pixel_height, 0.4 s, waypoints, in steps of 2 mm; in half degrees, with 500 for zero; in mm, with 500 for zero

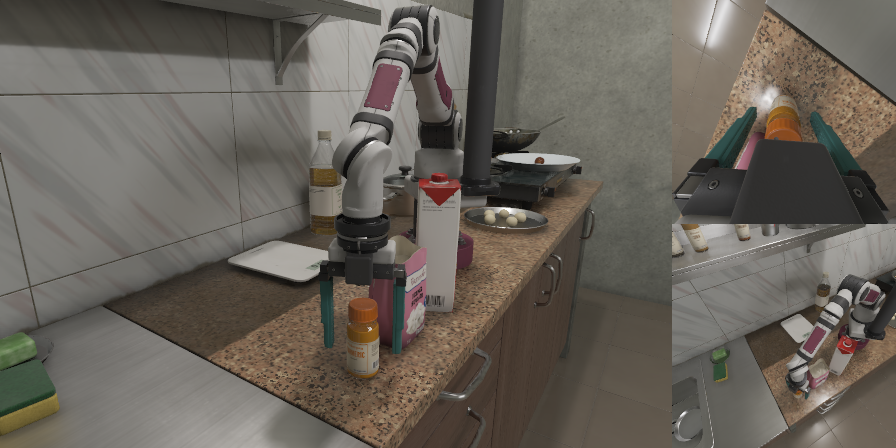R 30 319 532, 0 100 0, -98 0 19, 80. Camera 1168, 0 28 96, 100 2 0

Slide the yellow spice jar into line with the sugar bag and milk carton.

R355267476500500500500
